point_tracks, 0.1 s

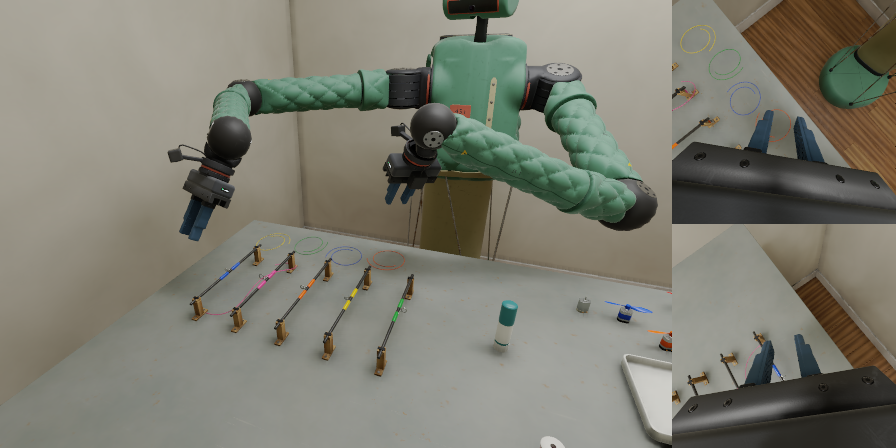R -298 16 785, -38 92 0, -71 -30 64, 30. L 144 -61 902, -22 61 76, 95 -4 30, 30. Camera 1304, -2 -90 -44
0: (212.2, 176.6, 0.786)
1: (195.5, 234.4, 0.770)
2: (184.1, 226.9, 0.801)
10: (415.1, 159.3, 0.811)
11: (405.6, 196.9, 0.909)
12: (386.3, 197.3, 0.894)

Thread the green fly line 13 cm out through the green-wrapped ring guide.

0: (212.2, 176.7, 0.786)
1: (195.5, 234.5, 0.770)
2: (184.1, 227.0, 0.802)
10: (394.6, 161.5, 0.823)
11: (392.5, 201.1, 0.916)
12: (372.2, 200.8, 0.908)
